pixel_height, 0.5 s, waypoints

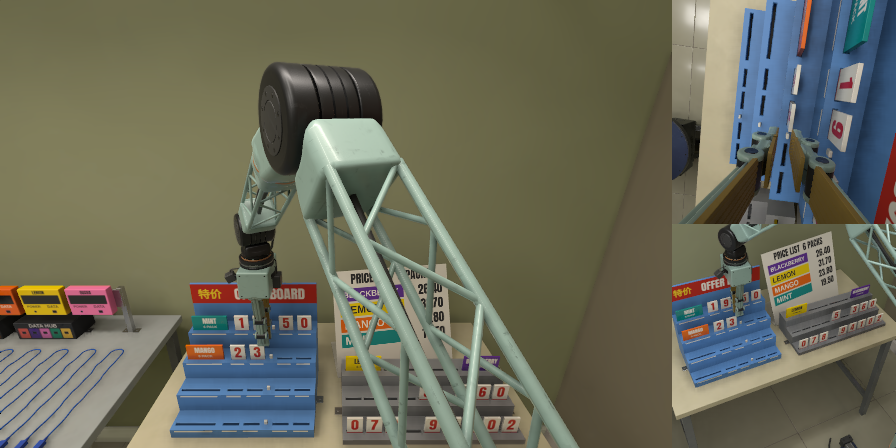R -210 613 731, 0 100 1, 0 -1 100, 18. Base. Camera 858, 0 34 94, 100 0 0

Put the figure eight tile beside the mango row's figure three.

R316358208499500500500 B500500500
